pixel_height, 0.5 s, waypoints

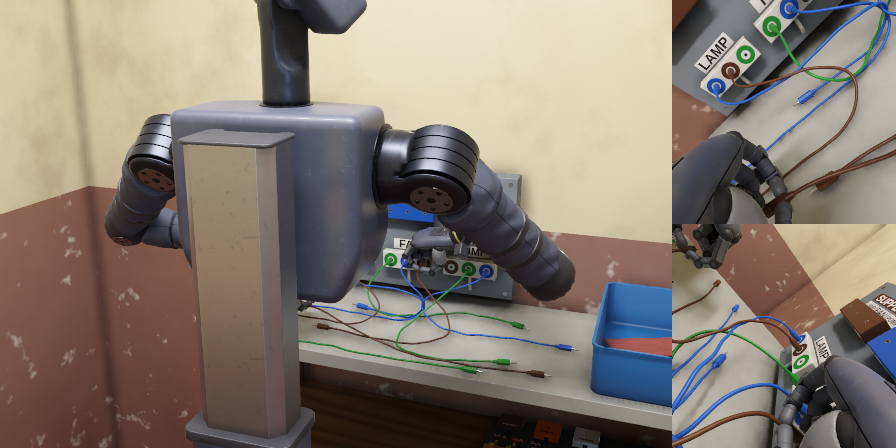R 178 588 1607, -20 91 36, -86 -34 37, 0, tips 18 38 105, 19 52 108, 7 44 69, -10 40 61, -21 40 55. L -75 625 1487, -7 100 6, -41 3 -91, 0, tips 18 -37 105, 19 -57 107, 7 -45 63, -10 -43 56, -22 -42 51. Base. Camera 673, 0 28 96, 100 2 0

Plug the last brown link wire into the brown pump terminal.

R419269087500500500500t503523485i505478482m500500495r500501496l500501496 L304308048t504480488i505520485m500500500r500500500l500500500 B500500500
